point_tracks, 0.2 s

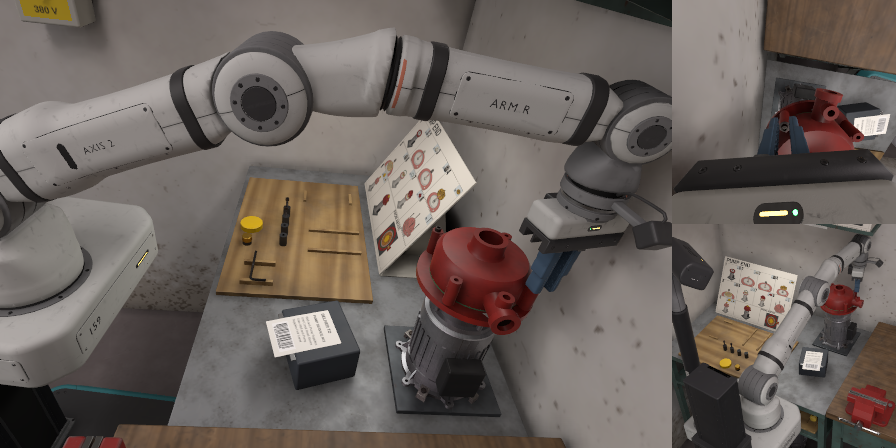R 277 77 545, -11 81 58, -96 7 -28, 14. Base. Camera 637, 11 -81 -58
0: (583.6, 205.7, 0.475)
1: (552.4, 279.0, 0.550)
2: (531.9, 281.9, 0.540)
base: (0.000, 0.000, 0.000)

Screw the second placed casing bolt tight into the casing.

0: (584.3, 206.2, 0.477)
1: (547.9, 275.4, 0.557)
2: (537.7, 286.0, 0.537)
